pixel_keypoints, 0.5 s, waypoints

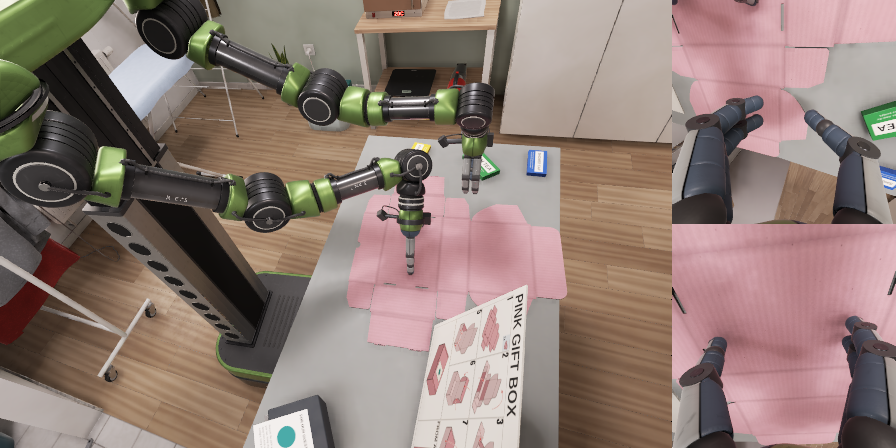R 205 55 1017, 20 60 77, 22 -80 56, 126, tips 0 -75 146, 12 74 147, -12 74 147. L 350 -109 994, 14 81 57, 35 -58 73, 45, tips 0 32 145, 12 -31 147, -12 -31 147. Base. Camera 1769, -19 -60 -78

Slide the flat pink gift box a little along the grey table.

R574488499573565500579497499 L637371500635427497632444503t500499500i500499499m500499499 B500500500
